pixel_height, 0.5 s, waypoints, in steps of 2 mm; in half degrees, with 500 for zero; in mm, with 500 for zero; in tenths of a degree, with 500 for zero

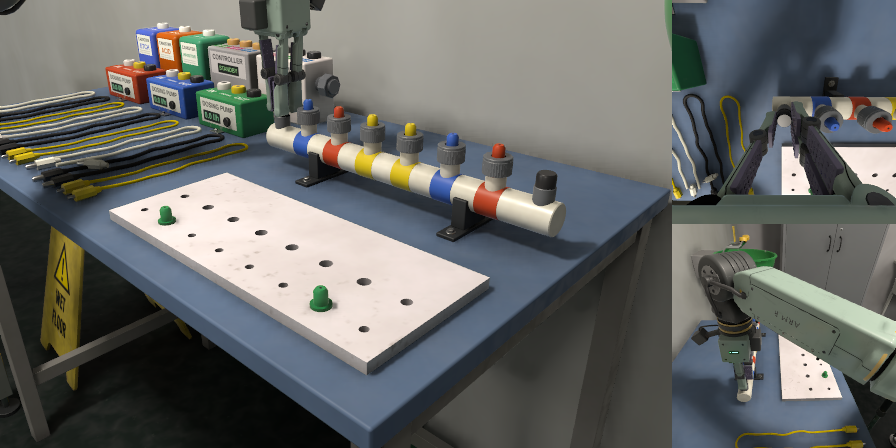R -81 204 838, 1 100 1, 71 0 -70, 18. Base. Camera 1099, -1 43 90, 100 2 0

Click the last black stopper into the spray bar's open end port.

R281110439499500500492 B500500500
